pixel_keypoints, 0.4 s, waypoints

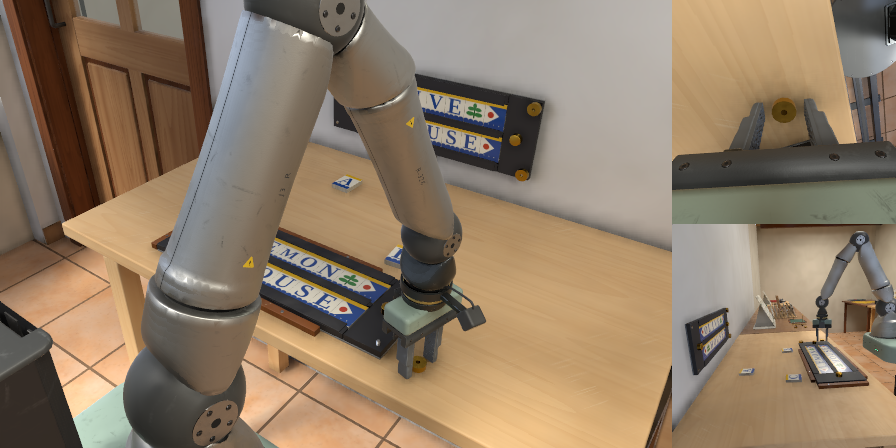R 121 201 879, 0 85 53, -78 33 -53, 42. Base. Camera 1512, 0 -85 -53

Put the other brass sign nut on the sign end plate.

R587607500585697487575706513 B500500500
